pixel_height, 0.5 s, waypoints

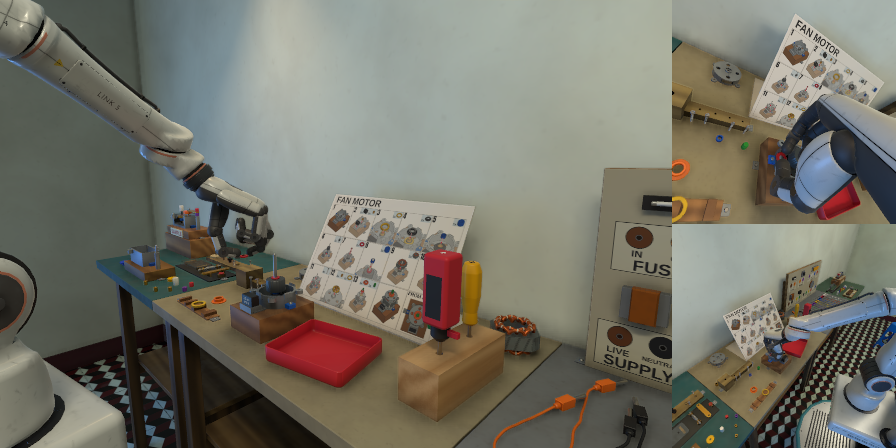R -209 225 864, 2 100 2, 92 -3 39, 1, tips 24 51 155, 25 83 157, 9 62 95, -14 59 84, -31 58 76. Base. Camera 366, 0 17 99, 100 1 0

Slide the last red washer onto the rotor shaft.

R273247171499517499499t500503499i500497499m500500500r500500500l501500501 B500501500
